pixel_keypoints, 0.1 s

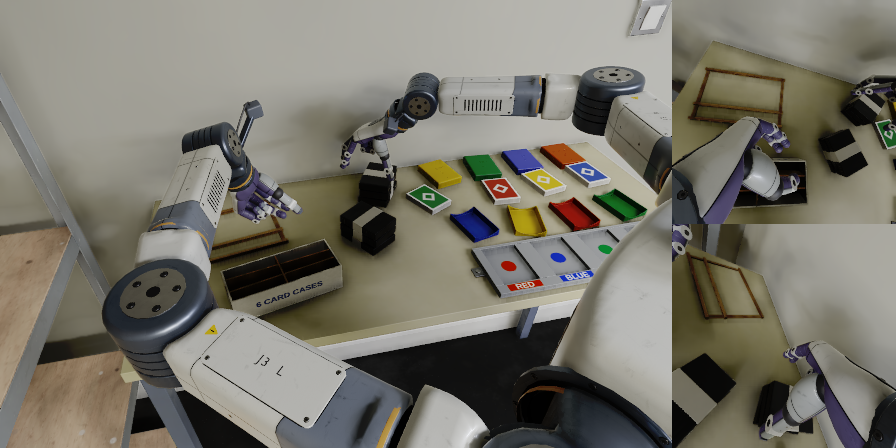R 73 -128 1041, 0 78 63, -86 -32 40, 96, tips 15 -12 123, 24 106 124, 7 106 125, -10 40 66, -22 39 60. L -91 -29 860, 74 50 45, 53 -1 -85, 41, tips 15 -20 124, 23 -76 125, 6 -76 125, -10 -40 65, -22 -39 59. Base. Camera 671, -3 -78 -63

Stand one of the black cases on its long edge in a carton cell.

R541330539562406542517393532t500500500i500500500m500500500r500500499l500500500 L410409527470450513456460518t500504501i500498500m500500500r500500501l500500500 B500500500
